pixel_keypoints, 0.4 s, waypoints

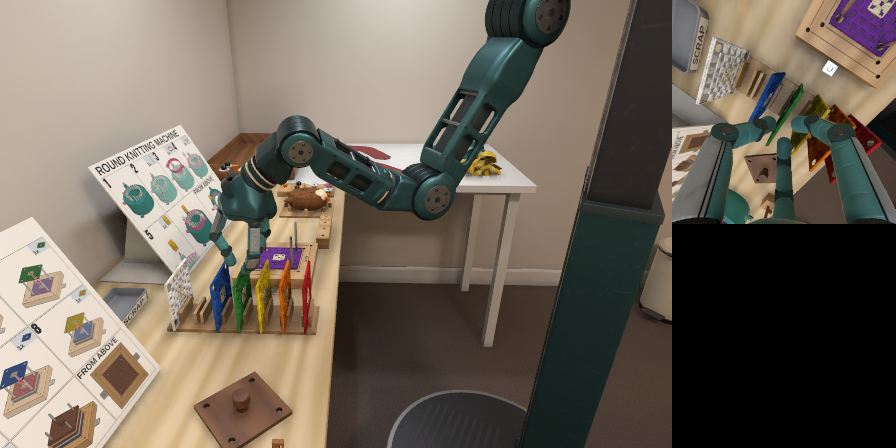R -167 65 757, -16 90 41, 99 17 3, 22, tips 0 -20 153, 16 9 152, -16 9 153. Base. Camera 503, -1 -91 -41

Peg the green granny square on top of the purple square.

R413482514399569513416573513t500506500i496498500m505497500 B500500500
